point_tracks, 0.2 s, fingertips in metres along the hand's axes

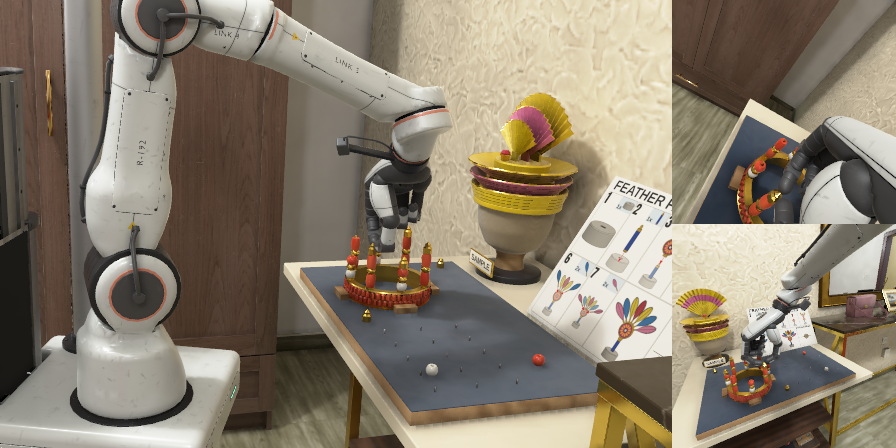R 75 46 1334, -6 96 27, -11 -27 96, 0, tips 22 50 155, 27 77 157, 9 63 106, -14 58 95, -31 56 86. Camera 527, 6 -96 -27
0: (383.0, 182.8, 1.302)
1: (378.5, 251.1, 1.325)
2: (376.6, 247.6, 1.344)
3 thumb: (0.022, 0.050, 0.155)
4 index: (0.027, 0.077, 0.157)
5 middle: (0.009, 0.063, 0.106)
6 ring: (-0.014, 0.058, 0.095)
7 little: (-0.031, 0.056, 0.086)

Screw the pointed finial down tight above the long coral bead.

0: (382.0, 183.3, 1.302)
1: (377.4, 251.6, 1.325)
2: (375.5, 248.1, 1.344)
3 thumb: (0.027, 0.054, 0.153)
4 index: (0.027, 0.074, 0.156)
5 middle: (0.009, 0.063, 0.105)
